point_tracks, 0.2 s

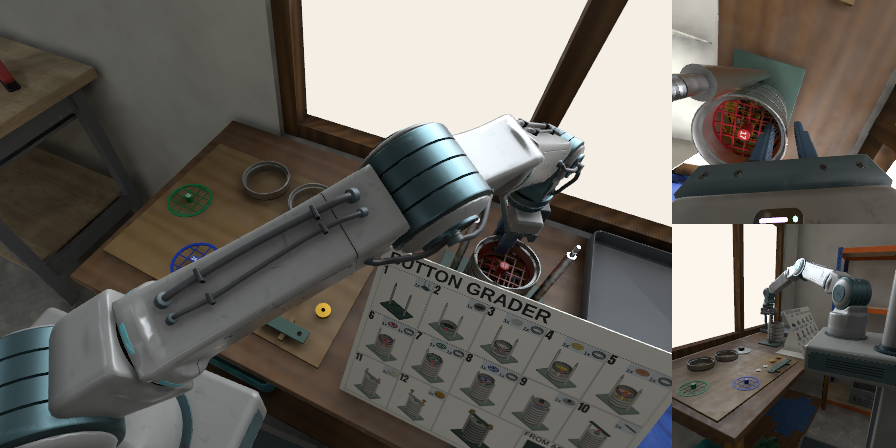R 323 33 776, -1 63 78, 14 -77 62, 28. Base. Camera 753, 2 -62 -78
0: (524.0, 198.4, 0.682)
1: (501.8, 250.0, 0.761)
2: (498.8, 230.4, 0.791)
base: (0.000, 0.000, 0.000)

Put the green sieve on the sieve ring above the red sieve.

0: (524.5, 197.9, 0.681)
1: (502.2, 249.5, 0.759)
2: (499.2, 229.8, 0.789)
